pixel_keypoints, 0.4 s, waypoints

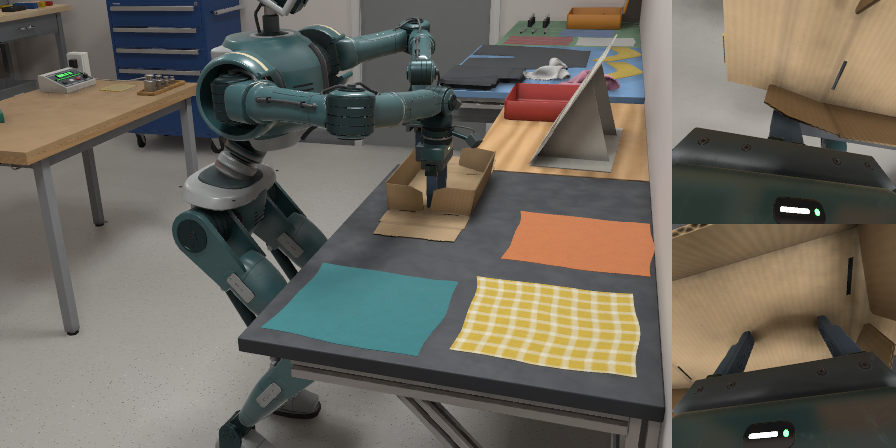R 222 -65 1651, 4 93 37, -33 36 -87, 90. L 214 -174 1898, 3 93 37, -35 36 -87, 0. Base. Camera 1358, -4 -93 -37

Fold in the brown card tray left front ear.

R600380501604447501594471501 L596327493594399493596396493
